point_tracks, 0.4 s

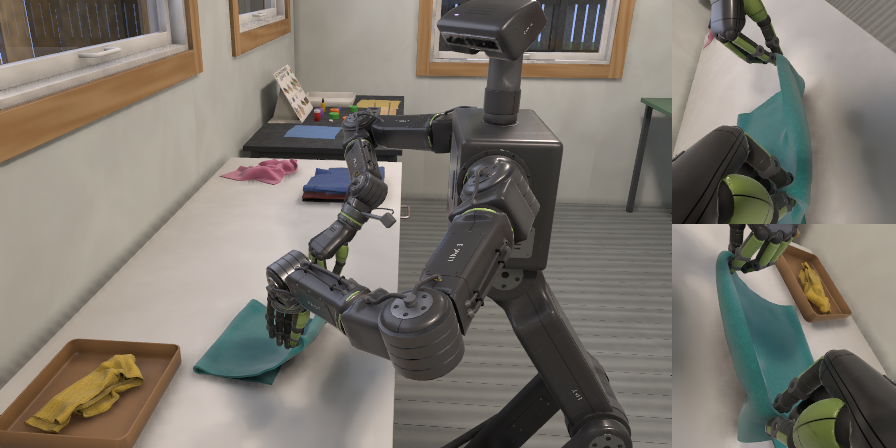R -15 130 1328, -3 91 42, -85 19 -48, 0, tips 18 42 125, 22 55 127, 3 46 125, -13 47 122, -28 49 109. L -78 223 1131, -9 92 38, 3 38 -92, 0, tips 13 -48 122, 22 -51 126, 3 -45 125, -13 -47 122, -28 -49 109. Base. Camera 1534, 0 -93 -38
0: (329.8, 233.0, 1.278)
1: (332.2, 280.6, 1.333)
2: (324.4, 282.8, 1.323)
3: (0.018, 0.042, 0.125)
4: (0.022, 0.055, 0.127)
5: (0.003, 0.046, 0.125)
6: (-0.013, 0.047, 0.122)
7: (-0.028, 0.049, 0.109)
10: (298.2, 285.0, 1.086)
11: (293.5, 344.1, 1.122)
12: (293.9, 338.1, 1.141)
13: (0.013, -0.048, 0.122)
14: (0.022, -0.051, 0.126)
15: (0.003, -0.045, 0.125)
16: (-0.013, -0.047, 0.122)
17: (-0.028, -0.049, 0.109)
base: (0.000, 0.000, 0.000)

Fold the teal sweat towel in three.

0: (343.6, 248.0, 1.283)
1: (345.5, 294.8, 1.338)
2: (337.9, 297.1, 1.328)
3: (0.020, 0.078, 0.105)
4: (0.019, 0.030, 0.116)
5: (0.006, 0.037, 0.119)
6: (-0.013, 0.048, 0.122)
7: (-0.028, 0.050, 0.109)
10: (314.6, 301.1, 1.092)
11: (308.7, 359.4, 1.128)
12: (308.6, 353.0, 1.147)
13: (0.020, -0.078, 0.104)
14: (0.019, -0.029, 0.115)
15: (0.006, -0.037, 0.120)
17: (-0.028, -0.050, 0.109)
